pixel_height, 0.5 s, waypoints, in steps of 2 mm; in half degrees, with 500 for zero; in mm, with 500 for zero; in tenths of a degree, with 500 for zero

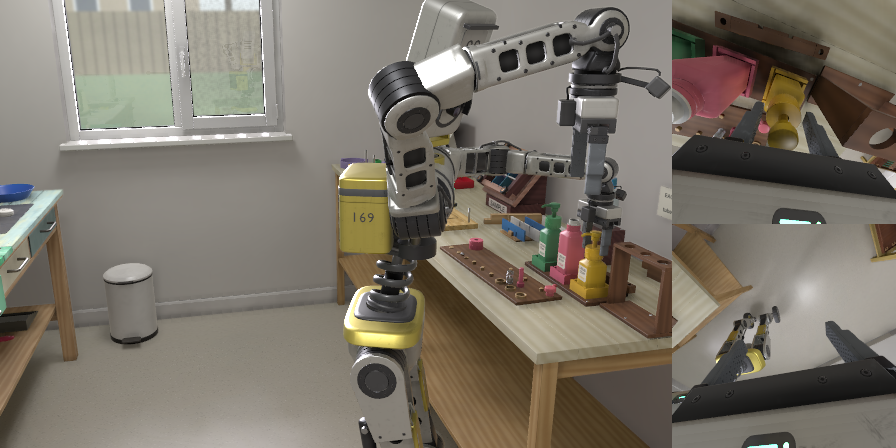R 368 204 920, 0 100 0, -18 0 -98, 110. L 682 542 1587, 0 100 0, 32 0 -95, 56. Base. Camera 1534, 0 28 96, 100 1 0

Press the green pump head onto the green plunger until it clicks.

R584176665 L594249492500500500485 B500500500
